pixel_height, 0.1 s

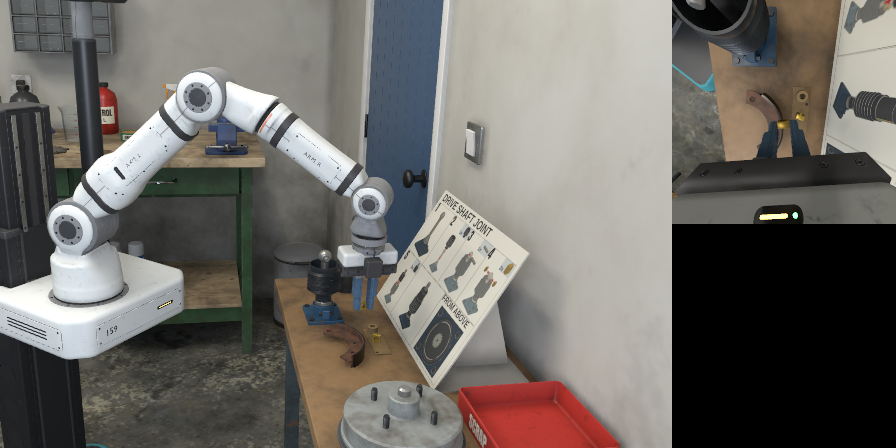R 77 559 1231, -3 100 7, 96 1 29, 16. Camera 648, 1 30 95, 100 -4 0

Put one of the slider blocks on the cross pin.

R346280121485505497484
